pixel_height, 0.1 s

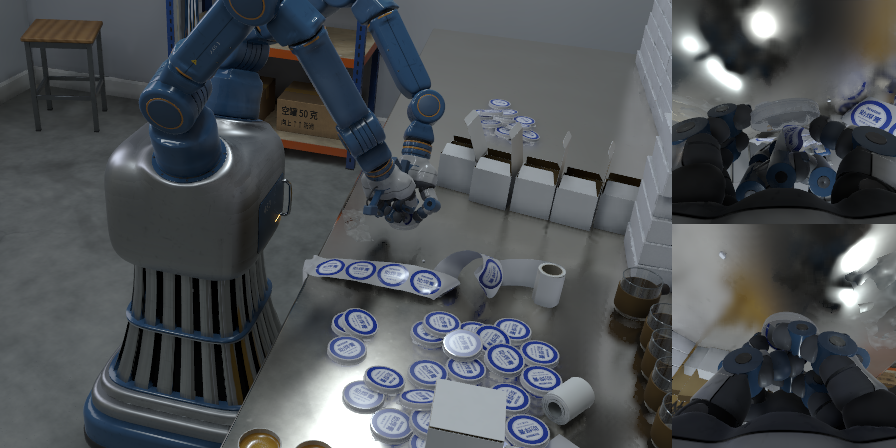R 178 731 1372, 45 85 28, -79 23 57, 0, tips 0 5 100, 21 0 106, -19 -4 103. L 185 747 1387, -16 83 -54, 83 -17 -52, 54, tips 0 35 108, 16 -35 110, -15 -48 114. Camera 803, 3 49 87, 100 -6 0

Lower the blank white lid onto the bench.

R401208071500500500500t500503496i494493492m504496496 L402212056500500500485t500493497i499509497m500500500
